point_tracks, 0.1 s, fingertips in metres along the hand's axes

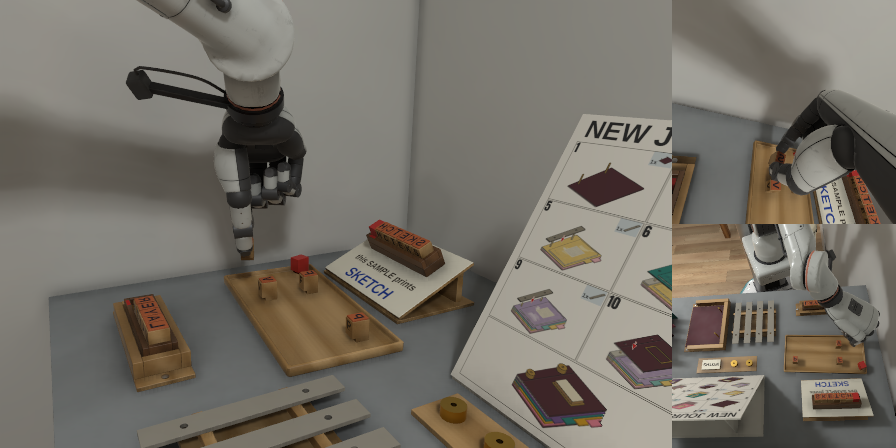R -123 16 711, -3 95 30, -7 -31 95, 6, tips 21 46 176, 23 83 178, 9 63 91, -14 58 81, -31 59 73. Base. Camera 295, 2 -96 -27
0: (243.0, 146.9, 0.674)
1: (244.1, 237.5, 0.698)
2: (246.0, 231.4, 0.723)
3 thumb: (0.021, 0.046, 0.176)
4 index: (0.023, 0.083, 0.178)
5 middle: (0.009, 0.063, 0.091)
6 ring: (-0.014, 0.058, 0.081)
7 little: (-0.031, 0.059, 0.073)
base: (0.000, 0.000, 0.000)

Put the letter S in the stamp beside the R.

0: (221.0, 149.3, 0.654)
1: (223.2, 241.8, 0.681)
2: (228.5, 236.8, 0.700)
3 thumb: (0.024, 0.068, 0.169)
4 index: (0.026, 0.062, 0.170)
5 middle: (0.009, 0.063, 0.090)
6 ring: (-0.015, 0.060, 0.080)
7 little: (-0.030, 0.059, 0.072)
